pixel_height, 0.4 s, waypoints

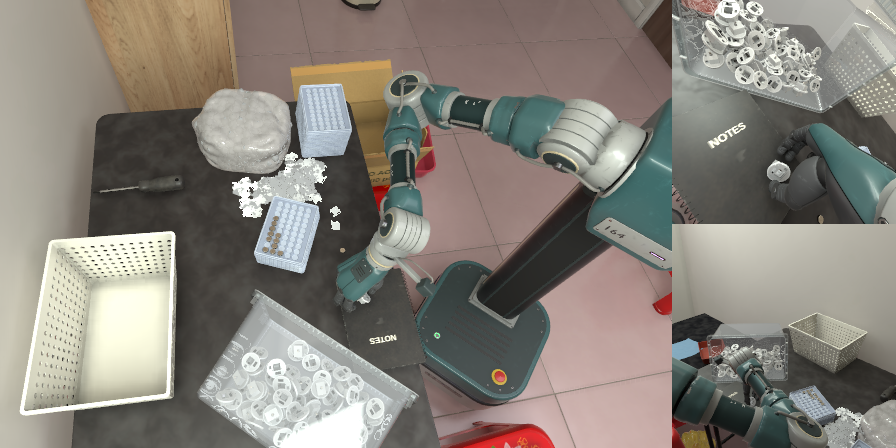R 145 915 347, 19 98 11, -84 22 -49, 37, tips 15 23 124, 25 76 126, 5 75 126, -10 40 66, -21 39 60. Camera 949, 9 87 49, 100 -10 0

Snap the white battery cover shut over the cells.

R362294033483500529498t500500500i499498500m501497500r500501499l500500500
